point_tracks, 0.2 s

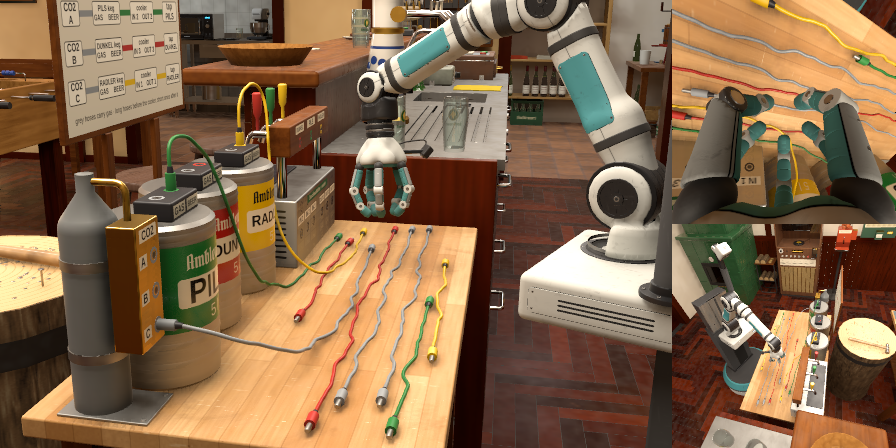R 98 -30 1635, 4 100 6, -73 7 -68, 49, tips 0 -33 147, 31 -10 147, 19 26 147, -19 26 147, -31 -10 147. Base. Camera 547, 0 -96 -27
0: (379.8, 150.8, 1.628)
1: (393.2, 207.5, 1.659)
2: (370.6, 209.4, 1.612)
3: (0.000, -0.033, 0.147)
4: (0.031, -0.010, 0.147)
5: (0.019, 0.026, 0.147)
6: (-0.019, 0.026, 0.147)
7: (-0.031, -0.010, 0.147)
base: (0.000, 0.000, 0.000)

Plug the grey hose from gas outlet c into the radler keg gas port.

0: (378.8, 152.5, 1.651)
1: (390.4, 207.0, 1.694)
2: (372.0, 211.0, 1.640)
